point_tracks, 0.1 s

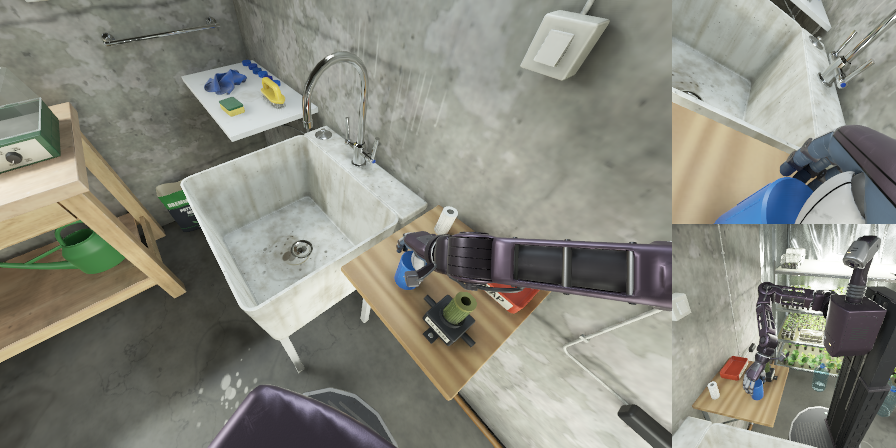R 156 86 550, 0 63 77, -22 -76 62, 70, tips 13 -2 104, 18 80 105, 3 80 105, -11 81 102, -24 81 89. Base. Camera 548, 0 -63 -77
0: (422.8, 228.8, 0.457)
1: (416.4, 282.1, 0.522)
2: (400.0, 246.2, 0.578)
3: (0.013, -0.002, 0.104)
4: (0.018, 0.080, 0.105)
5: (0.003, 0.080, 0.105)
6: (-0.011, 0.081, 0.102)
7: (-0.024, 0.081, 0.089)
base: (0.000, 0.000, 0.000)

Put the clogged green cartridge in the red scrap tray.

0: (431.2, 212.5, 0.419)
1: (423.6, 272.3, 0.484)
2: (405.1, 234.7, 0.540)
3: (0.013, -0.003, 0.104)
5: (0.003, 0.081, 0.105)
7: (-0.024, 0.082, 0.089)
